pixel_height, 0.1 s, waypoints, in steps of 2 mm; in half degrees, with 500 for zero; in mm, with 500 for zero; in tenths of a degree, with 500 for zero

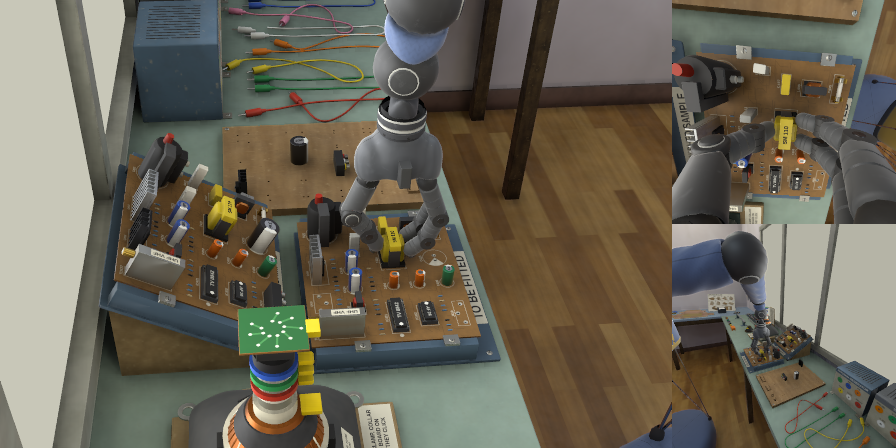R 95 758 892, 0 100 0, 99 0 13, 23, tips 0 -22 175, 15 24 177, -15 24 177. Base. Camera 1591, 2 64 77, 100 -3 0

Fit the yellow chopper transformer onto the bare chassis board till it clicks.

R390238416500500500487t500499500i500499500m500499500 B500500500
